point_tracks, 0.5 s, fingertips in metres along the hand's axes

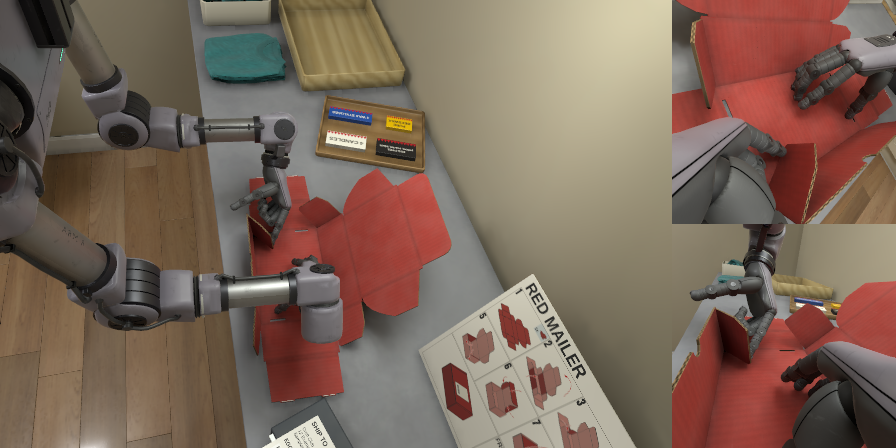R -101 134 1091, -51 29 81, 34 -80 50, 96, tips 15 -12 123, 26 104 125, 5 106 125, -16 106 122, -40 102 103. L -186 -2 1137, -67 73 -13, -62 -65 -45, 72, tips 15 12 123, 26 -107 124, 5 -43 74, -11 -40 66, -27 -37 59. Base. Camera 986, 12 -58 -80
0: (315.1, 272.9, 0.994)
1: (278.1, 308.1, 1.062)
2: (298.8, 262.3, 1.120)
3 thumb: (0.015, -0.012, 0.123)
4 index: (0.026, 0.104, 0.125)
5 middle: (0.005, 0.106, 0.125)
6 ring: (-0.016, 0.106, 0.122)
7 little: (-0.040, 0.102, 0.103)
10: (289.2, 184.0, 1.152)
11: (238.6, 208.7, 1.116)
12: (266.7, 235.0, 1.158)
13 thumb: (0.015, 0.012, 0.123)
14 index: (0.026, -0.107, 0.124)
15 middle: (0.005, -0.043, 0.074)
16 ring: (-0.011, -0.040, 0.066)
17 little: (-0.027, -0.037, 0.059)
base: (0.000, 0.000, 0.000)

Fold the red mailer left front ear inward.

0: (312.8, 276.1, 1.001)
1: (276.5, 308.5, 1.071)
2: (295.9, 266.3, 1.125)
3 thumb: (0.009, -0.007, 0.123)
4 index: (0.026, 0.105, 0.125)
6 ring: (-0.016, 0.101, 0.123)
7 little: (-0.040, 0.101, 0.103)
10: (275.3, 165.0, 1.170)
11: (236.9, 202.2, 1.123)
12: (268.0, 219.5, 1.177)
14 index: (0.026, -0.104, 0.125)
16 ring: (-0.011, -0.040, 0.067)
